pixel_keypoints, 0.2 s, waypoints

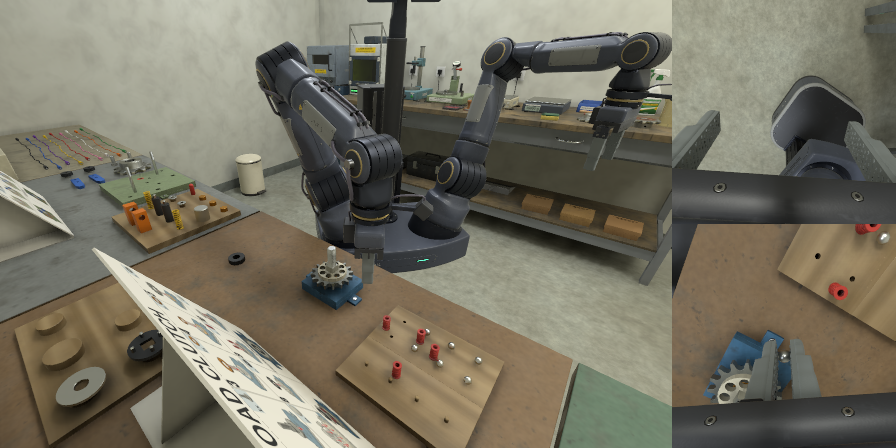R 60 94 595, 1 87 49, -10 49 -87, 10. L 624 -153 745, 2 87 49, -79 31 -52, 110. Base. Camera 464, -1 -87 -49

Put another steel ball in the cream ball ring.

R527481528524556521526568530 L782322500751411500770394500 B500500500
